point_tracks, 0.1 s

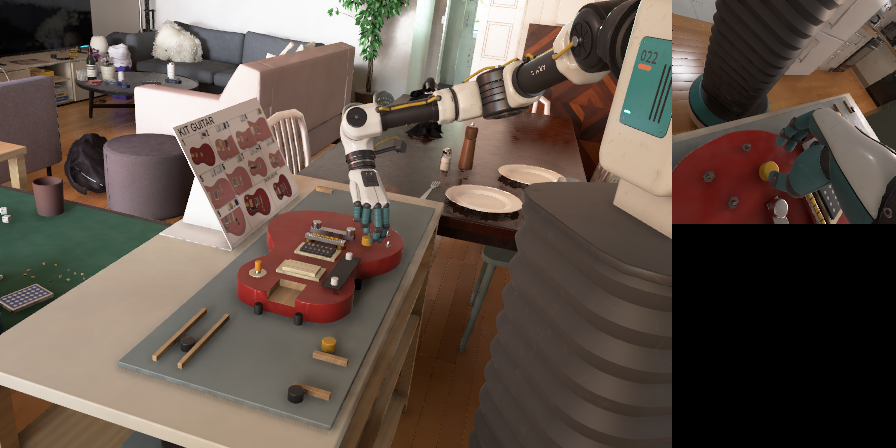R 78 18 1272, -9 91 41, 33 41 -85, 33, tips 14 23 125, 24 71 125, 6 71 125, -10 40 66, -22 39 60. Base. Camera 604, 9 -91 -40
0: (376.9, 180.1, 1.223)
1: (366.0, 226.3, 1.295)
2: (375.3, 236.6, 1.249)
3: (0.014, 0.023, 0.125)
4: (0.024, 0.071, 0.125)
5: (0.006, 0.071, 0.125)
6: (-0.010, 0.040, 0.066)
7: (-0.022, 0.039, 0.060)
base: (0.000, 0.000, 0.000)

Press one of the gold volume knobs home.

0: (373.5, 180.2, 1.239)
1: (362.9, 226.0, 1.310)
2: (372.0, 236.1, 1.264)
3: (0.015, 0.023, 0.124)
5: (0.006, 0.072, 0.125)
